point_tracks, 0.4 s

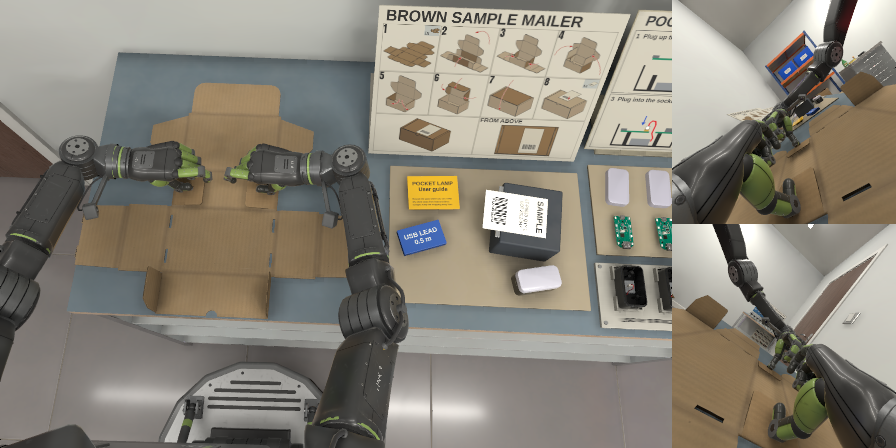R -181 -75 1056, -66 20 72, -75 -24 -62, 29, tips 16 16 107, 16 77 108, 6 43 74, -10 40 66, -21 39 60. L -262 -77 1056, 67 25 70, -74 18 65, 30, tips 16 -16 107, 16 -78 107, 6 -43 74, -10 -40 66, -22 -39 60. Base. Camera 1014, 0 -31 -95
0: (278.3, 167.8, 0.969)
1: (253.2, 188.1, 1.071)
2: (231.7, 181.0, 1.040)
3: (0.016, 0.016, 0.107)
4: (0.016, 0.077, 0.108)
5: (0.006, 0.043, 0.074)
6: (-0.010, 0.040, 0.066)
7: (-0.021, 0.039, 0.060)
10: (145.5, 163.6, 0.972)
11: (194.3, 186.4, 1.072)
12: (209.0, 180.7, 1.040)
13: (0.016, -0.016, 0.107)
14: (0.016, -0.078, 0.107)
15: (0.006, -0.043, 0.074)
16: (-0.010, -0.040, 0.066)
17: (-0.022, -0.039, 0.060)
base: (0.000, 0.000, 0.000)

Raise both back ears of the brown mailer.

0: (267.3, 162.9, 0.945)
1: (255.3, 186.6, 1.056)
2: (231.3, 181.0, 1.034)
3: (0.016, 0.016, 0.106)
10: (149.6, 158.9, 0.947)
11: (188.7, 184.4, 1.057)
12: (207.7, 180.2, 1.032)
17: (-0.021, -0.039, 0.060)
